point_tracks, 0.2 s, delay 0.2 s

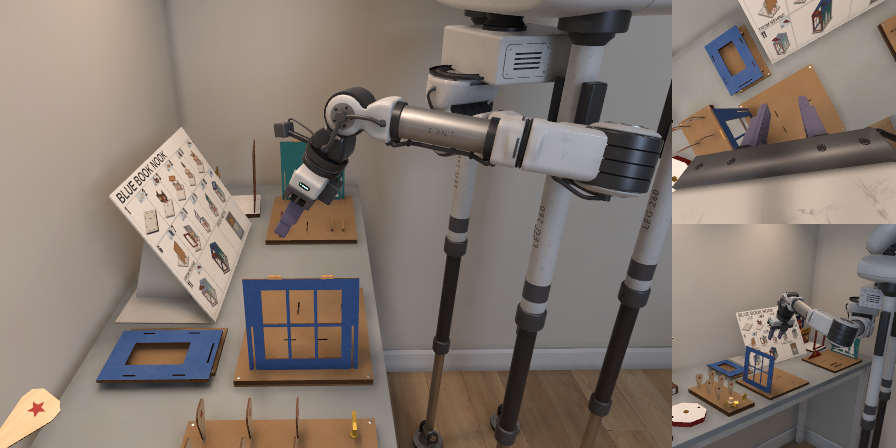R -81 -3 856, -46 72 51, 28 -43 86, 40. Base. Camera 588, 0 -89 -45
0: (318.9, 166.0, 0.794)
1: (280.5, 229.2, 0.830)
2: (293.2, 214.0, 0.882)
base: (0.000, 0.000, 0.000)

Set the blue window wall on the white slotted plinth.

0: (340.1, 185.9, 0.723)
1: (301.5, 259.6, 0.748)
2: (306.5, 240.2, 0.801)
